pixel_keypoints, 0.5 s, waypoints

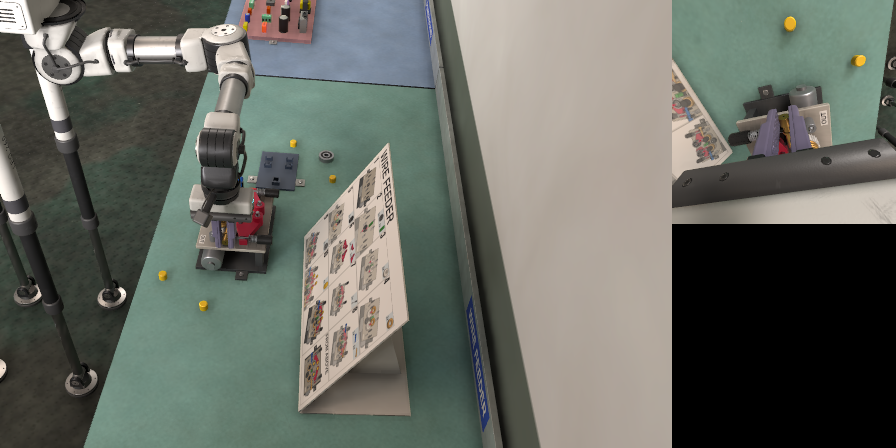R -214 32 1286, -6 72 69, -100 -7 -2, 13. Base. Camera 1016, 7 -72 -69

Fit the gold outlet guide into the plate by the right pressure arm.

R387457503396527503384526503 B500500500
